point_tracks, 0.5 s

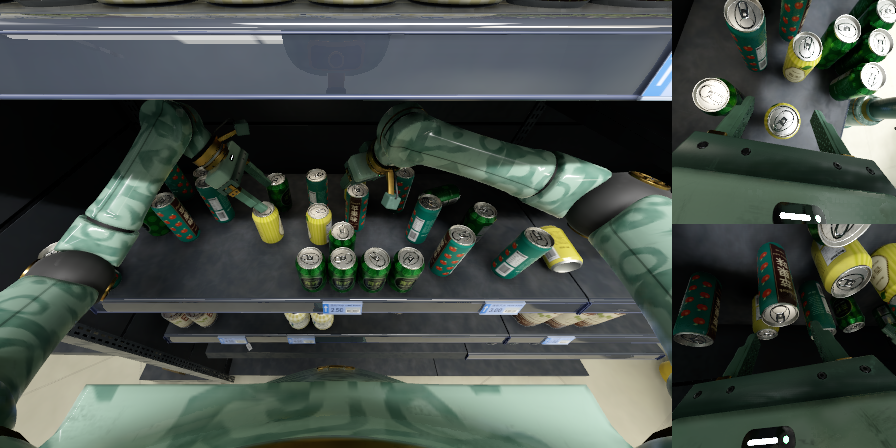R 56 -106 538, -24 13 96, -91 32 -27, 71. L -174 -72 538, 55 50 67, 8 77 -64, 79. Base. Head 0 50. Camera 525, 0 -64 -77
0: (380.3, 158.5, 0.423)
1: (374.7, 173.8, 0.550)
2: (341.3, 183.8, 0.526)
10: (217.3, 158.4, 0.457)
11: (259.7, 207.8, 0.506)
12: (264.9, 179.7, 0.569)
base: (0.000, 0.000, 0.000)
head: (0.001, 0.873)

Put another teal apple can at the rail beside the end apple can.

0: (380.6, 158.6, 0.423)
1: (374.9, 173.8, 0.551)
2: (341.5, 183.8, 0.526)
10: (279.6, 127.6, 0.484)
11: (298.7, 184.7, 0.539)
12: (304.5, 159.7, 0.604)
head: (-0.002, 0.872)
